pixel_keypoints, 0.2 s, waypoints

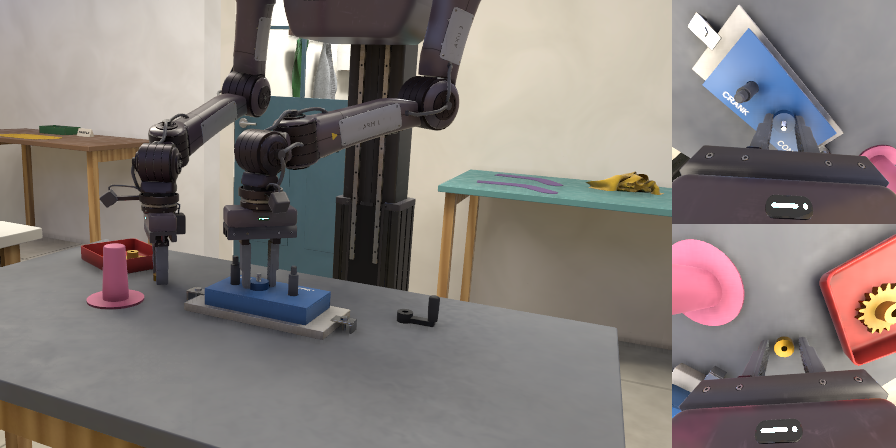R -327 93 1142, -4 98 21, -37 -21 90, 42. L -126 90 1000, -5 98 21, -94 3 -34, 31. Base. Camera 362, 5 -98 -21

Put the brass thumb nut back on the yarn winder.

R324479500326575516324570485 L424475501403584498443580504 B500500500
